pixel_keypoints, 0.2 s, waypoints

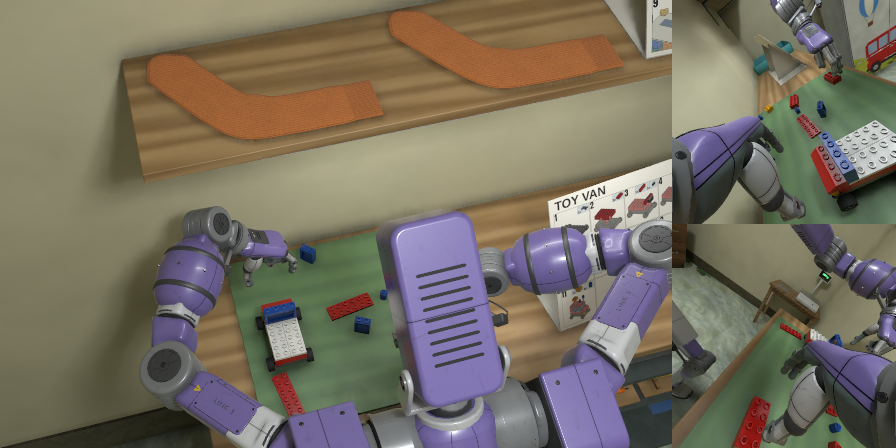R 176 233 1695, -2 60 80, -97 18 -15, 74, tips 15 2 125, 24 91 125, 6 91 125, -10 40 66. L -131 102 1745, 0 60 80, -93 29 -21, 50, tips 15 -2 125, 15 -91 125, 6 -43 74, -10 -40 66. Base. Camera 2361, 0 -59 -81

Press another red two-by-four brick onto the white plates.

R607636507622672508578692506t500501500m500500500r500500499 L429518504417578504450562504t500500500i500500500m500500500r500499499 B500500500
